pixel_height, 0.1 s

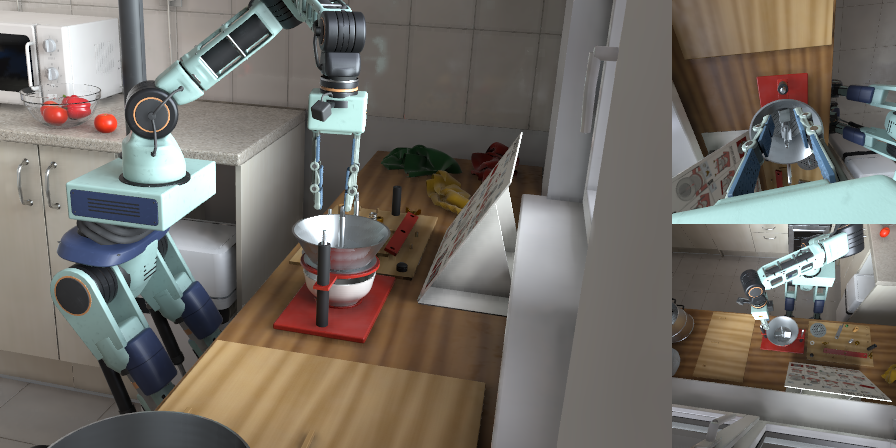R 10 420 1284, -2 100 0, -100 -2 8, 38. Base. Camera 663, 1 34 94, 100 -3 0

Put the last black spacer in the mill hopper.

R341182252500500500500 B500500500
